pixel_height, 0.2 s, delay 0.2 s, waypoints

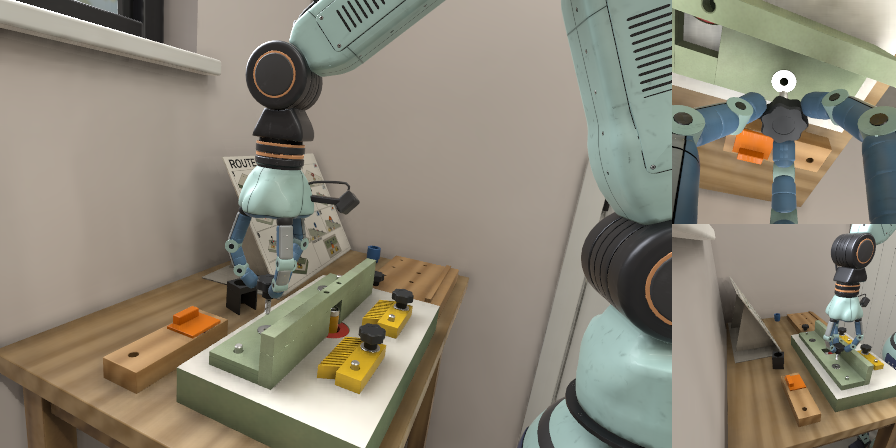R -65 201 495, -1 100 0, -58 0 -81, 30, tips 0 -23 147, 20 11 147, -21 12 146. Base. Camera 312, 2 23 97, 99 -10 0

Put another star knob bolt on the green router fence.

R269294089500502499485t500510496i488491494m510493496
